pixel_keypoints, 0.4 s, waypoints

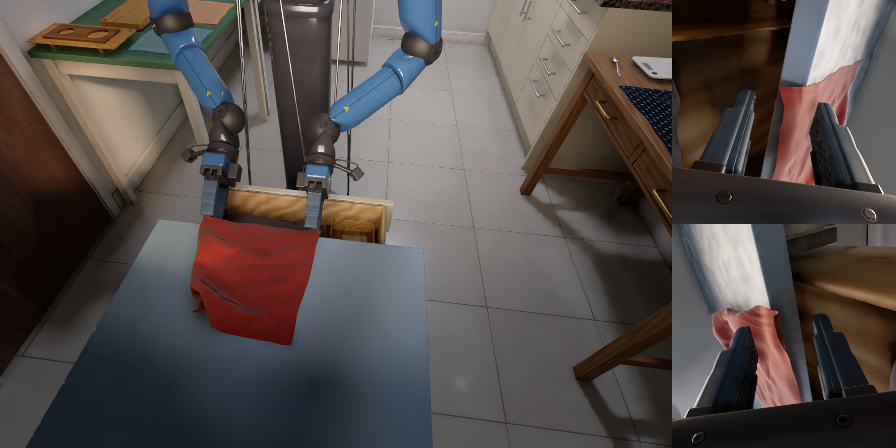R -273 -26 800, -11 98 -18, 4 18 98, 44. L -51 2 794, -11 98 -18, -2 -19 -98, 44. Base. Camera 727, 3 -65 -76

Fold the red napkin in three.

R382414482367488476379497486 L481432484472508483476516484 B500499500
